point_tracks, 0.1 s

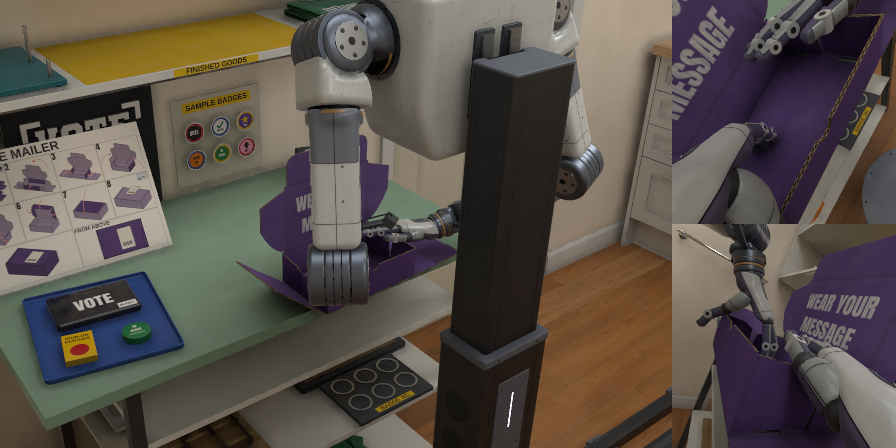R 115 87 1820, -56 83 2, -77 -52 -38, 30, tips 54 104 74, 27 144 97, 4 153 102, -18 146 96, -39 124 84. L 10 138 1697, 2 96 27, 18 26 -95, 96, tips 17 21 118, 21 -114 119, 4 -116 120, -12 -116 116, -28 -112 97. Base. Camera 1766, 0 -88 -47
0: (416.6, 217.8, 1.818)
1: (394.6, 267.5, 1.830)
2: (378.1, 256.4, 1.811)
3: (0.054, 0.104, 0.074)
4: (0.027, 0.144, 0.097)
5: (0.004, 0.153, 0.102)
6: (-0.018, 0.146, 0.096)
7: (-0.039, 0.124, 0.084)
10: (338.7, 234.2, 1.665)
11: (345.0, 299.0, 1.642)
12: (334.7, 280.0, 1.752)
13: (0.017, 0.021, 0.118)
14: (0.021, -0.114, 0.119)
15: (0.004, -0.116, 0.120)
16: (-0.012, -0.116, 0.116)
17: (-0.028, -0.112, 0.097)
base: (0.000, 0.000, 0.000)

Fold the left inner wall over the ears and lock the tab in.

0: (416.7, 220.1, 1.823)
1: (395.5, 270.1, 1.832)
2: (378.6, 259.0, 1.814)
3: (0.055, 0.104, 0.074)
4: (0.027, 0.144, 0.096)
5: (0.004, 0.153, 0.101)
6: (-0.018, 0.145, 0.097)
7: (-0.043, 0.121, 0.086)
10: (337.5, 238.4, 1.669)
11: (344.4, 302.8, 1.640)
12: (334.1, 286.0, 1.751)
13: (0.016, 0.021, 0.118)
15: (0.002, -0.106, 0.124)
16: (-0.012, -0.116, 0.117)
